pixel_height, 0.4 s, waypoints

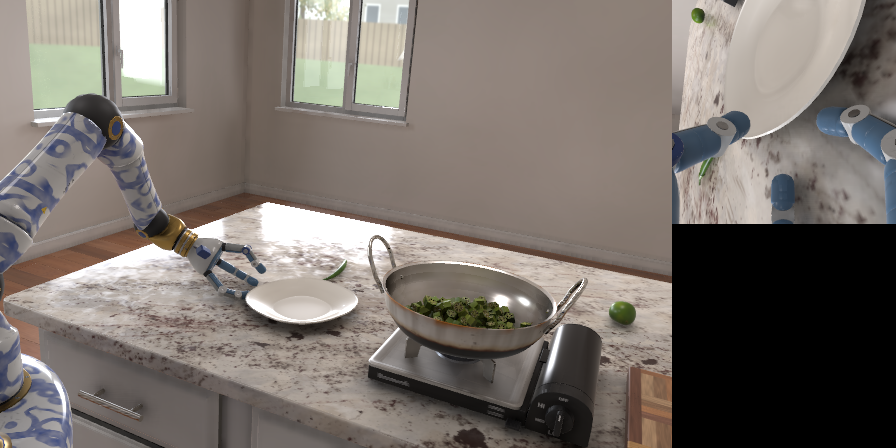R -149 504 1220, 89 45 -8, -44 89 11, 54, tips 0 -35 147, 33 15 147, -30 16 146. Camera 535, 2 28 96, 100 -7 0

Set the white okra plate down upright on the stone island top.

R232277034500500500498t500501500i497502500m500500500
